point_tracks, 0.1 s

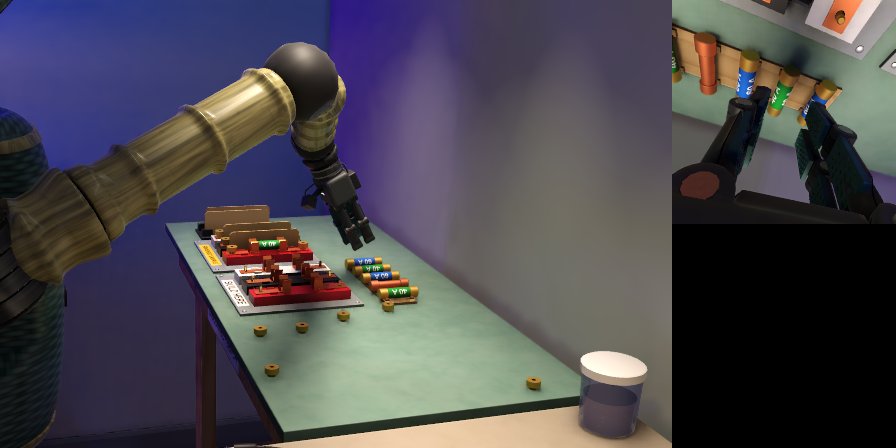R 43 22 1953, 39 83 39, -37 -24 89, 37. Base. Camera 621, 3 -97 -26
0: (333.2, 184.7, 1.906)
1: (361.0, 237.1, 1.927)
2: (350.2, 230.2, 1.978)
base: (0.000, 0.000, 0.000)

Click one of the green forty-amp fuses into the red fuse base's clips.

0: (340.5, 196.2, 1.913)
1: (373.6, 244.4, 1.938)
2: (362.1, 237.3, 1.989)
